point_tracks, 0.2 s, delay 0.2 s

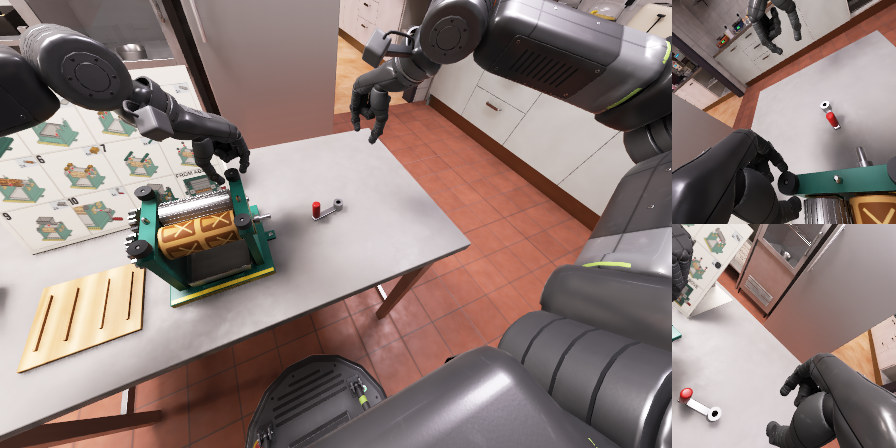R 60 -191 461, -6 60 80, -55 -69 48, 21, tips 15 22 124, 15 72 125, 6 44 74, -10 40 66, -21 39 59. L -207 -101 441, -7 60 80, -67 56 -48, 19, tips 15 -23 124, 15 -71 125, 7 -44 74, -10 -40 66, -21 -39 59. Base. Camera 1263, 6 -59 -80
0: (376.1, 61.5, 0.365)
1: (370.0, 135.0, 0.451)
2: (358.1, 125.3, 0.471)
3: (0.015, 0.022, 0.124)
4: (0.015, 0.072, 0.125)
5: (0.006, 0.044, 0.074)
6: (-0.010, 0.040, 0.066)
7: (-0.021, 0.039, 0.059)
10: (206.1, 111.2, 0.345)
11: (221.0, 176.5, 0.432)
12: (239.0, 167.4, 0.451)
13: (0.015, -0.023, 0.124)
14: (0.015, -0.071, 0.125)
15: (0.007, -0.044, 0.074)
16: (-0.010, -0.040, 0.066)
17: (-0.021, -0.039, 0.059)
base: (0.000, 0.000, 0.000)

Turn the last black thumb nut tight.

0: (375.4, 61.5, 0.366)
1: (369.6, 134.8, 0.452)
2: (357.7, 125.2, 0.471)
3: (0.015, 0.021, 0.125)
4: (0.015, 0.071, 0.125)
10: (205.3, 111.2, 0.346)
11: (221.3, 176.0, 0.433)
12: (237.7, 167.6, 0.450)
13: (0.015, -0.026, 0.124)
14: (0.015, -0.067, 0.125)
15: (0.006, -0.044, 0.074)
16: (-0.010, -0.041, 0.066)
